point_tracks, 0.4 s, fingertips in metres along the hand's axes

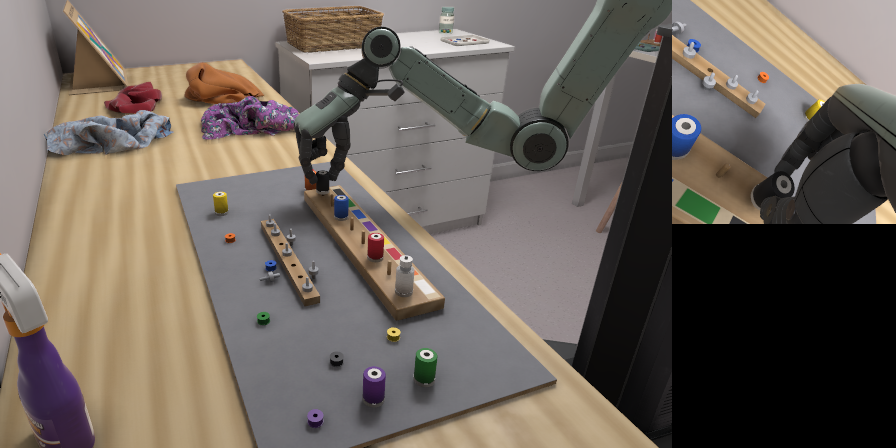R -28 -98 1079, -1 88 48, -93 16 -32, 10, tips 19 35 148, 21 75 150, 8 54 76, -14 52 68. Camera 512, 0 -88 -48
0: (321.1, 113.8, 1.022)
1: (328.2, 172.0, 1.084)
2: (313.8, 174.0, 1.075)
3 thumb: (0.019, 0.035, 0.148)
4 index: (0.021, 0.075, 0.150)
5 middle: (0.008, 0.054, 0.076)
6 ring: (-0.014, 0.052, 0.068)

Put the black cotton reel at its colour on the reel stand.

0: (321.2, 117.9, 1.026)
1: (328.4, 175.7, 1.088)
2: (313.7, 177.8, 1.078)
3 thumb: (0.019, 0.034, 0.148)
4 index: (0.021, 0.076, 0.150)
